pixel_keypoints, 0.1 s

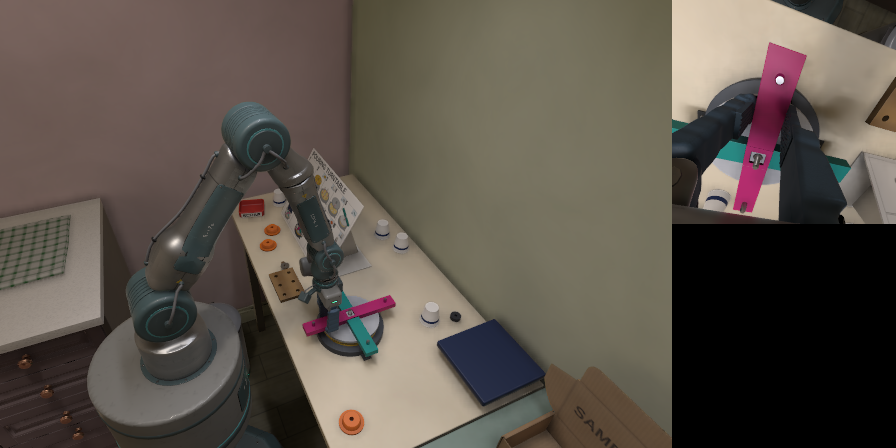R -29 265 1230, -1 79 62, -40 -57 72, 35. Base. Camera 1022, 0 -79 -61

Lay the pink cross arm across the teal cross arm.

R489595500490642511487634490 B500500500
